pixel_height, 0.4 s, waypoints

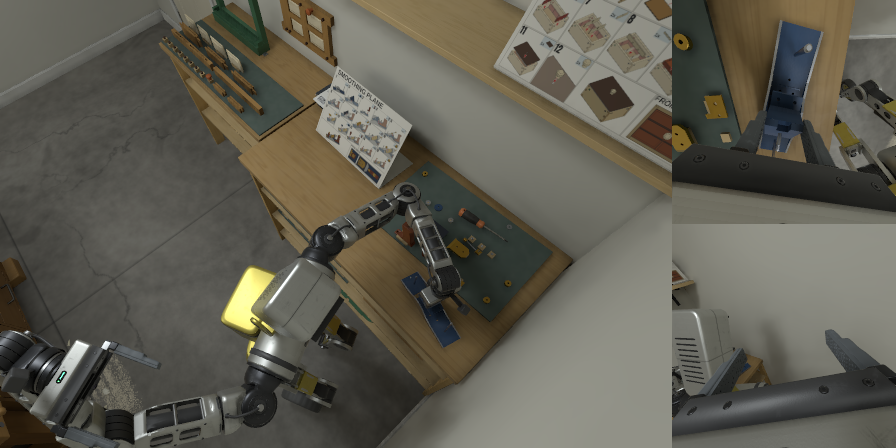R -367 638 31, 92 24 -31, -30 -7 -95, 110. L 230 1218 351, 0 100 0, -90 0 -44, 48. Base. Camera 1321, -6 88 46, 100 7 0

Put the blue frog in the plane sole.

R131401683 L433301091500500500491 B500500500
